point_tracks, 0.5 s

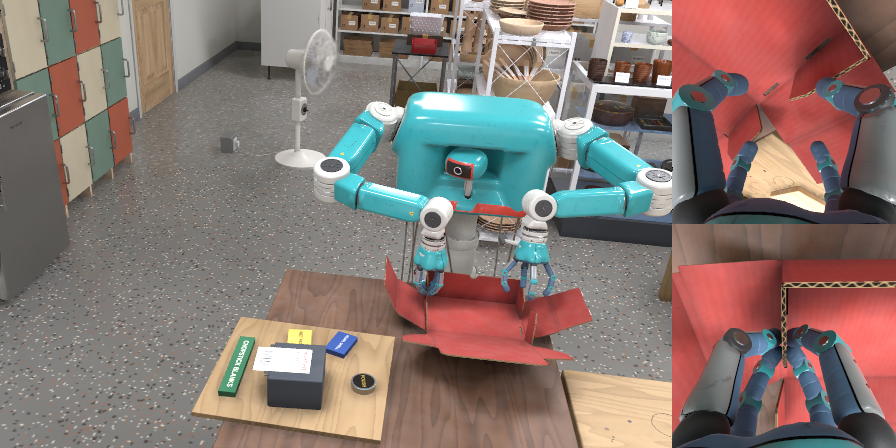R 232 167 1664, -4 89 45, 62 38 -69, 7, tips 0 -10 123, 10 0 123, 0 10 123, -10 0 122. L 470 162 1615, -7 97 24, 10 -23 97, 76, tips 0 43 123, 46 0 123, 0 -46 123, -47 0 123. Base. Camera 940, 4 -89 -45
0: (431.3, 247.3, 1.610)
1: (422.4, 286.3, 1.673)
2: (430.0, 291.0, 1.655)
3: (0.000, -0.010, 0.123)
4: (0.010, 0.000, 0.123)
5: (0.000, 0.010, 0.123)
6: (-0.010, 0.000, 0.122)
10: (532.5, 241.9, 1.587)
11: (522.0, 282.5, 1.662)
12: (529.2, 295.2, 1.569)
13: (0.000, 0.043, 0.123)
14: (0.046, 0.000, 0.123)
15: (0.000, -0.046, 0.123)
16: (-0.047, 0.000, 0.123)
base: (0.000, 0.000, 0.000)

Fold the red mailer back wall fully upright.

0: (433.5, 238.9, 1.551)
1: (421.4, 279.5, 1.616)
2: (434.4, 286.9, 1.585)
3: (0.000, -0.019, 0.123)
4: (0.019, 0.000, 0.123)
5: (0.000, 0.019, 0.123)
6: (-0.018, 0.000, 0.123)
10: (532.0, 244.1, 1.591)
11: (521.5, 284.3, 1.669)
12: (529.3, 297.8, 1.567)
13: (0.000, 0.052, 0.124)
14: (0.047, 0.000, 0.123)
15: (0.000, -0.047, 0.123)
16: (-0.046, 0.000, 0.123)
